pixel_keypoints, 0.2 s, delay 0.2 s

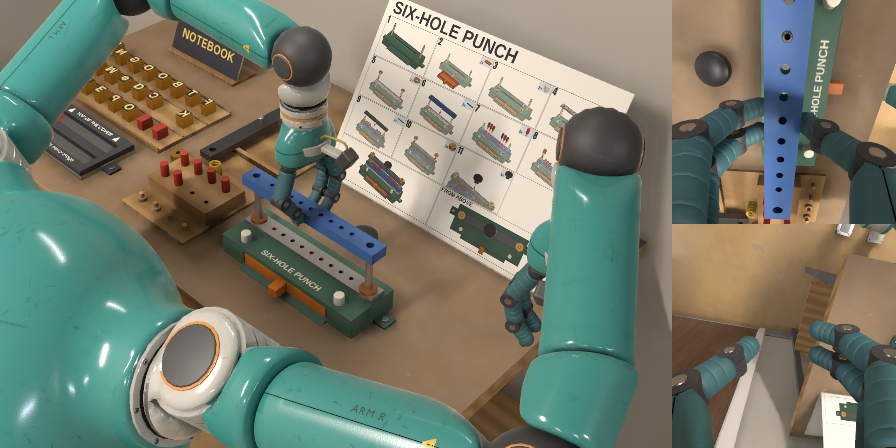R 226 116 957, -1 77 64, -86 -33 39, 40, tips 0 -29 146, 12 28 146, -12 28 146. L -38 -21 1271, 1 77 64, -69 47 -55, 21, tips 0 18 145, 12 -20 146, -12 -20 147. Base. Camera 909, 1 -77 -64

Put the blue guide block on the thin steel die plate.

R738535499749684499689650500t500500500i500500500m500500500 L468373503464487506478474500t500469483i500526489m500528487 B500500500
